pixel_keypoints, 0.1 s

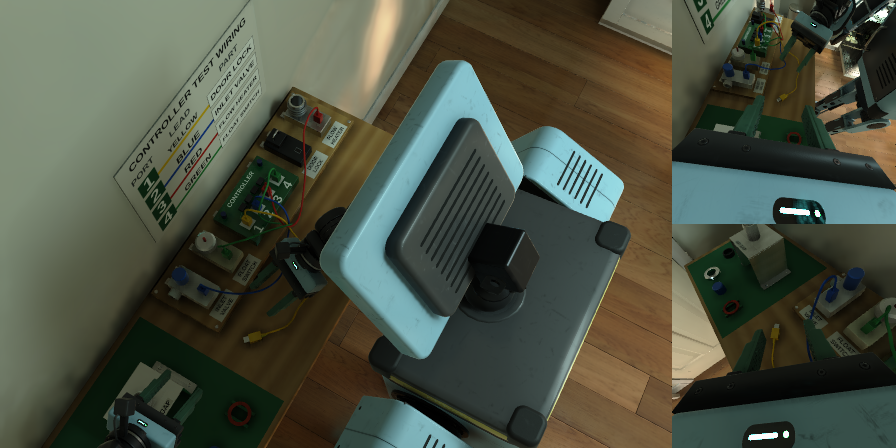R -138 143 1354, -69 62 38, -55 -79 28, 54. L -264 277 1178, 41 -48 77, 87 45 -18, 53. Base. Camera 1421, 1 -38 -92

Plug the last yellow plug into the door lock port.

R469578509437656506418610508 L300817500
